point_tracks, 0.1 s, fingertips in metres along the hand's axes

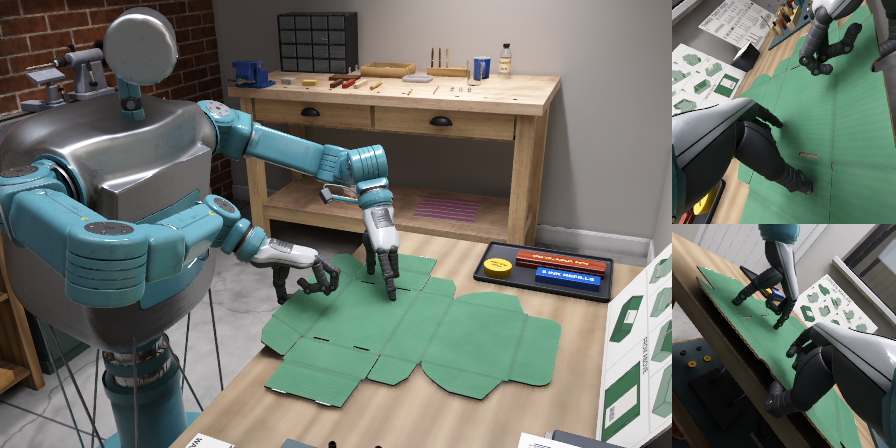R -40 134 1053, 32 88 35, 94 -25 -23, 29, tips 17 16 107, 16 76 108, 6 44 74. L 84 106 1119, 4 92 40, -31 -36 88, 63, tips 15 6 124, 15 -100 125, 6 -43 74. Base. Camera 563, -4 -92 -40
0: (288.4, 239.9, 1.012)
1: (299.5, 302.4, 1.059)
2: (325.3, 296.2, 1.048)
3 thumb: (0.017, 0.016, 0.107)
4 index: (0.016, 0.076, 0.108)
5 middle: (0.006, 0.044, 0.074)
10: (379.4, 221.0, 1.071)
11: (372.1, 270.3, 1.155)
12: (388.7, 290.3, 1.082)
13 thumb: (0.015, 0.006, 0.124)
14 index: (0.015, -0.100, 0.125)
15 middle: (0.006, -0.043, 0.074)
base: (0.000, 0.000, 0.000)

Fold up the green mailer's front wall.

0: (299.5, 232.4, 0.999)
1: (307.3, 295.9, 1.047)
2: (332.8, 291.0, 1.037)
3 thumb: (0.016, 0.018, 0.106)
5 middle: (0.006, 0.043, 0.074)
10: (379.6, 228.4, 1.079)
11: (373.5, 278.6, 1.156)
12: (387.0, 295.2, 1.097)
13 thumb: (0.017, 0.000, 0.125)
14 index: (0.015, -0.099, 0.125)
